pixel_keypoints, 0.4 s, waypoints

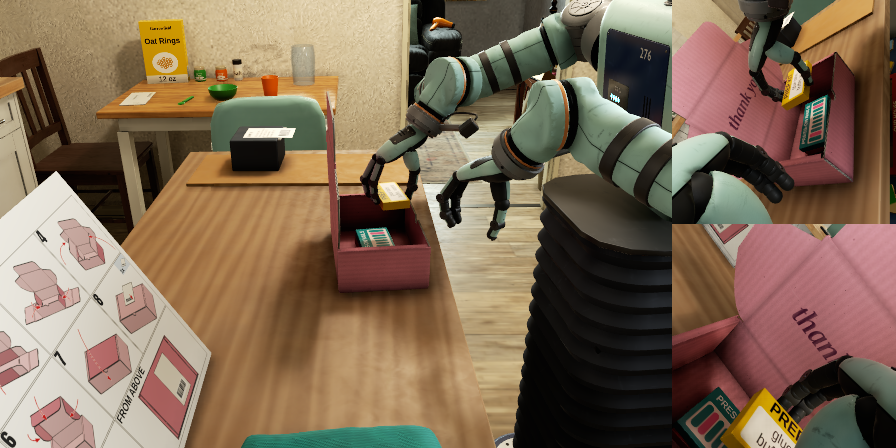R 94 -47 1010, 2 90 43, -98 11 -17, 41, tips 13 15 104, 18 68 105, 4 69 105. L 184 0 822, -2 89 46, 72 33 -61, 44, tips 13 -11 104, 18 -68 105, 3 -68 105. Base. Camera 1363, -2 -90 -42

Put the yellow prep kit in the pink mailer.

R541393505555495502527497507t501510498i500493499m500497499 L647372500657512498615488501t500500500i500500500m500501500 B500500500
